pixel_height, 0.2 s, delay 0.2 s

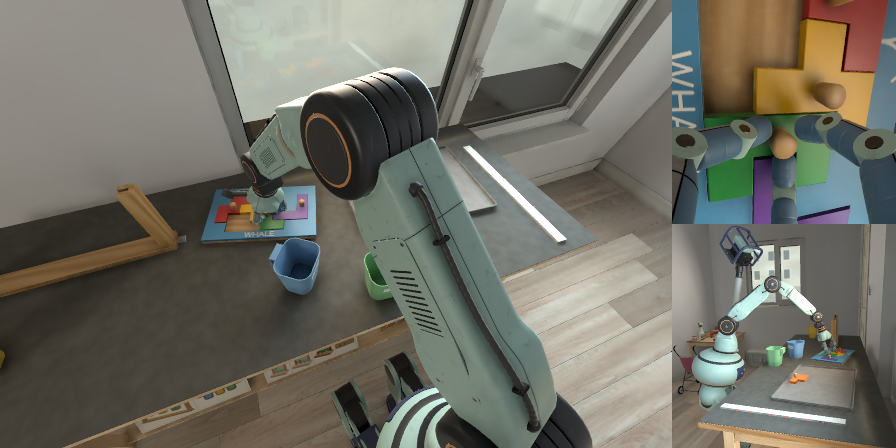R -204 598 516, -23 93 29, 38 -18 90, 21, tips 0 -18 146, 15 8 147, -17 10 146. Base. Camera 636, 0 79 62, 100 0 0

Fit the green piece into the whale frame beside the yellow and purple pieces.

R263204066500500500510t500495501i504502500m496502500 B500500500
